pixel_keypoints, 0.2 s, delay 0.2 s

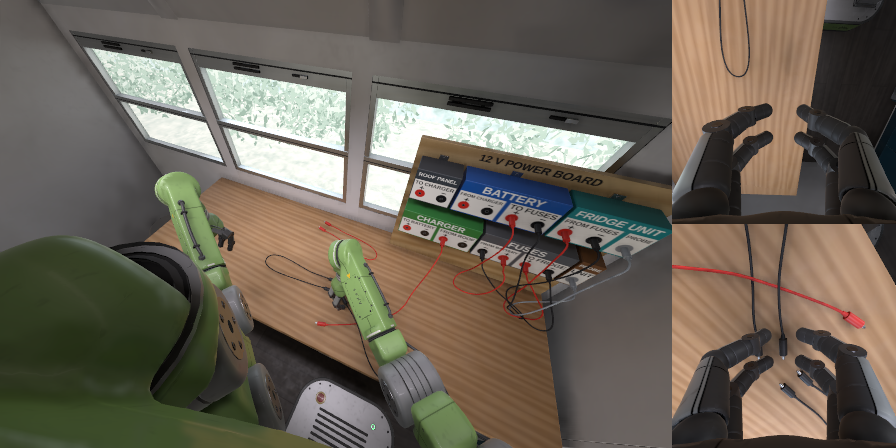R 36 258 789, 4 70 71, -91 32 -26, 26, tips 18 -21 147, 18 21 146, -18 21 147, -18 -21 147. L -363 85 721, 0 64 76, -38 71 -60, 26, tips 18 21 147, 18 -21 147, -18 -21 147, -18 21 147. Base. Camera 828, 0 -65 -76

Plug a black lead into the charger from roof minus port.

R509591532516612529502622527t500500500i500501500m500501500r500500500 L367503500380546504388533497t500499500i500500500m500500500r500500500 B500500500
